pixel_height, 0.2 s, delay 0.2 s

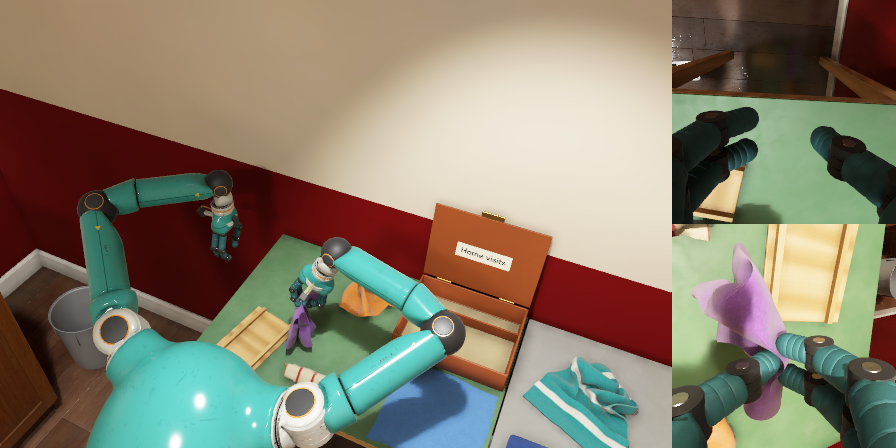R -83 1177 1027, -38 91 18, -82 -42 39, 0, tips 0 -11 145, 12 3 146, -12 3 147. L -296 1191 1231, 1 100 1, 43 -1 90, 34, tips 0 26 146, 12 -24 147, -12 -25 147. Base. Camera 1336, 0 66 75, 100 0 0

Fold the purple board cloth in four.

R301300159500500501500t500517492i500488494m500486493 L229248146500500500501t500500500i500500500m500499500 B500500500
